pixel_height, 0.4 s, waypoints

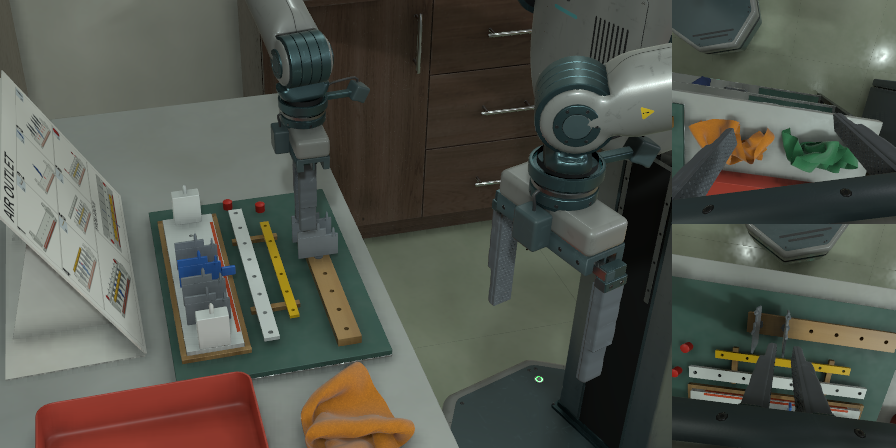R -50 852 1251, 0 100 -1, 24 0 -97, 20. L 210 680 793, 0 100 0, 52 0 -86, 128. Base. Camera 958, 0 57 82, 100 0 0

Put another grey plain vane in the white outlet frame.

R305236067500500499500 L542326278500500500500 B500500500
